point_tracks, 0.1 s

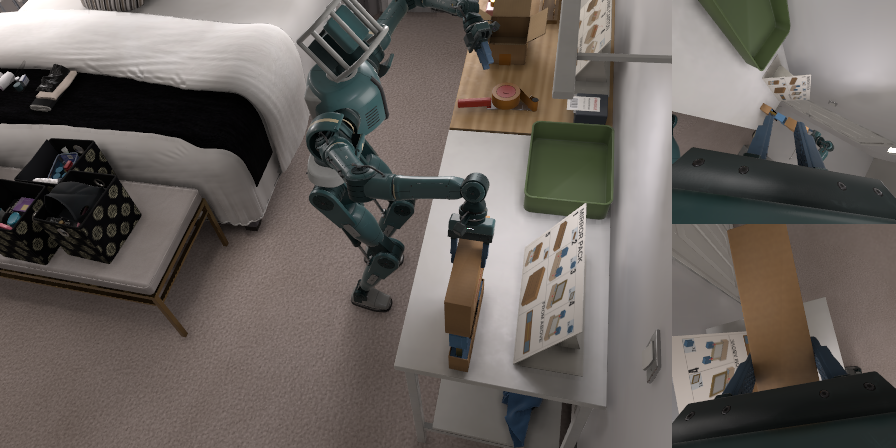R 346 94 1560, 3 88 48, -94 -14 31, 66. L 504 -535 1983, 27 94 -20, 9 -23 -97, 30. Base. Camera 2491, -17 -60 -78
0: (471.3, 218.6, 1.503)
1: (484.2, 261.7, 1.547)
2: (451.1, 256.5, 1.573)
10: (475.1, 30.4, 2.008)
11: (489.2, 58.1, 1.959)
12: (484.2, 65.6, 2.008)
base: (0.000, 0.000, 0.000)

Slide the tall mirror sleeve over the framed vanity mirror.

0: (470.8, 220.3, 1.509)
1: (482.0, 263.0, 1.554)
2: (452.4, 258.3, 1.578)
